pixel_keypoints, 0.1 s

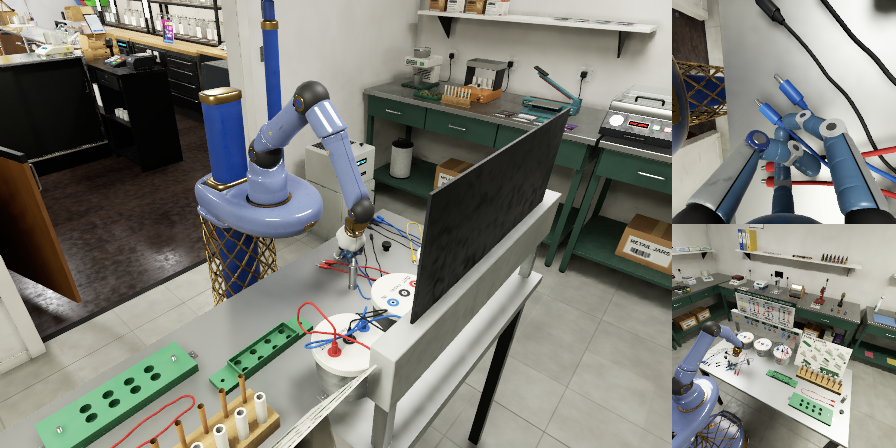R 29 96 1358, -16 53 83, 28 83 -48, 15, tips 0 28 102, 8 2 143, -9 2 143. Base. Camera 794, 2 -86 -51

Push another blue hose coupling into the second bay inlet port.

R515513498507537496508545501t500500499i486500493m513498493
